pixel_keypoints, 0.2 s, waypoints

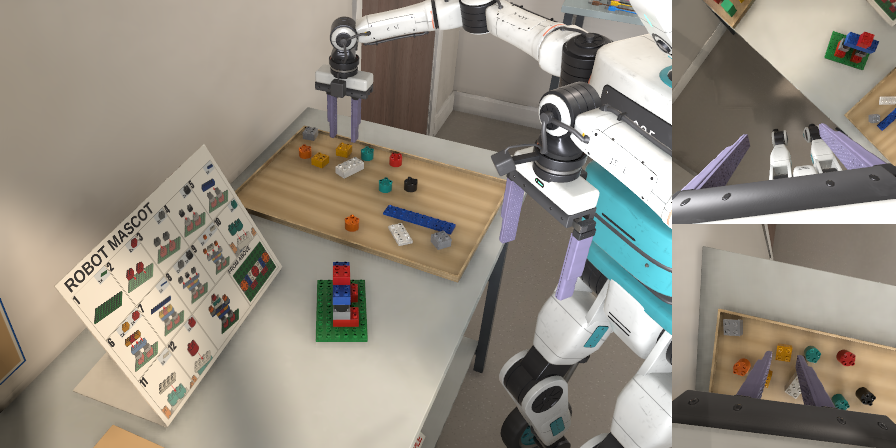R 20 -221 1772, 1 78 62, 92 24 -31, 45. L 299 56 1085, 0 78 63, -42 -57 71, 128. Base. Camera 1001, 0 -78 -63

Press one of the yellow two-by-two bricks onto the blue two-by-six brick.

R507304504495364504519372504 L711458500 B500500500
